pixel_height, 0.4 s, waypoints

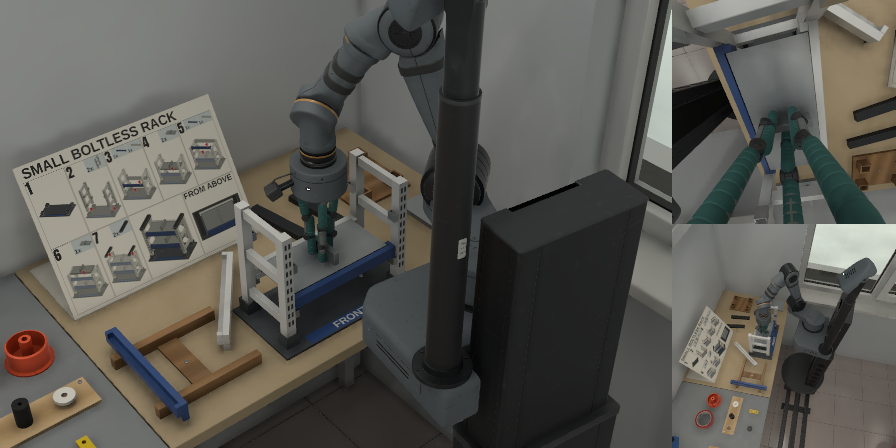R -42 1191 1509, 0 100 0, -93 0 36, 20. Base. Camera 1311, -1 60 80, 100 1 0

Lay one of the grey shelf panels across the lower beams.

R320249119500500500514
